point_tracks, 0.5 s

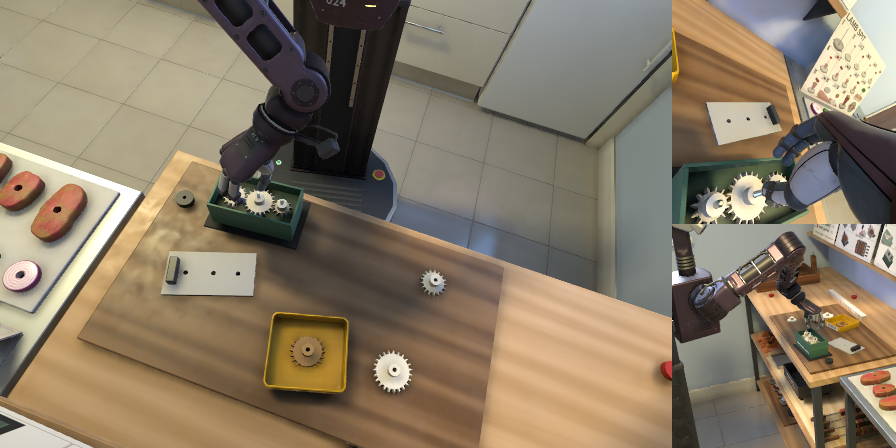R -137 -52 642, -14 44 89, -82 45 -35, 25, tips 13 20 105, 20 58 105, 6 58 106, -8 34 53, -18 34 47. Base. Camera 665, 9 -47 -88
0: (244.2, 143.7, 0.536)
1: (261.4, 184.1, 0.650)
2: (235.9, 196.3, 0.634)
3: (0.013, 0.020, 0.105)
4: (0.020, 0.058, 0.105)
5: (0.006, 0.058, 0.106)
6: (-0.008, 0.034, 0.053)
7: (-0.018, 0.034, 0.047)
base: (0.000, 0.000, 0.000)

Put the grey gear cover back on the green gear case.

0: (148.2, 199.5, 0.510)
1: (198.3, 236.6, 0.618)
2: (168.9, 240.9, 0.617)
4: (0.021, 0.058, 0.105)
6: (-0.008, 0.034, 0.055)
7: (-0.017, 0.033, 0.049)
